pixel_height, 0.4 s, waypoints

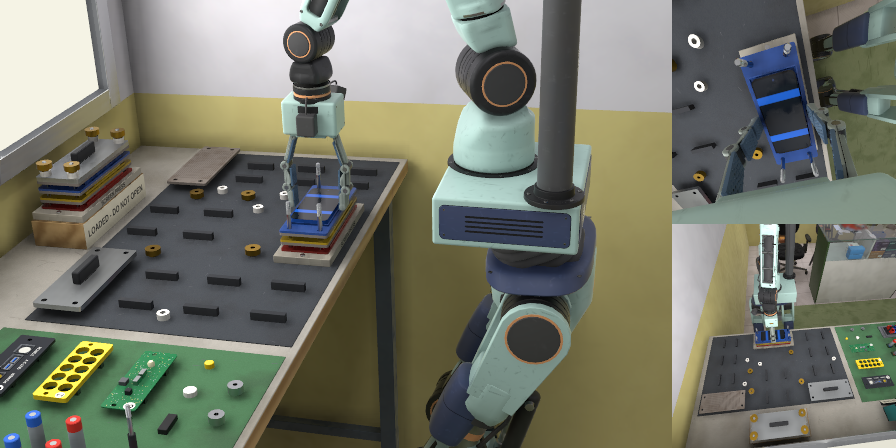R -65 700 1670, 0 100 0, 97 0 -26, 78. Base. Camera 776, -2 41 91, 100 5 0

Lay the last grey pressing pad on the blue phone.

R316186094500500500501 B500500500
